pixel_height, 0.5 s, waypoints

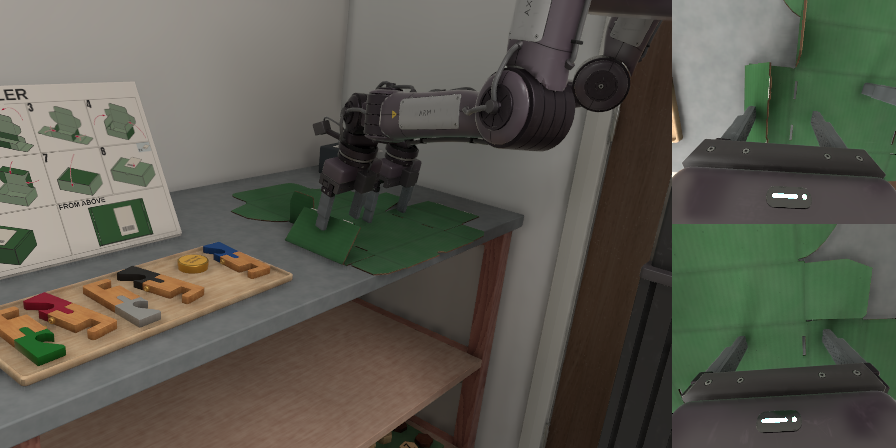R 139 405 1303, -13 98 12, 67 0 74, 110. L 34 364 1113, -16 96 21, 68 -5 73, 80. Base. Camera 422, 2 32 95, 100 -8 0

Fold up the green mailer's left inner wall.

R385215007500501500501 L343229027496500504499
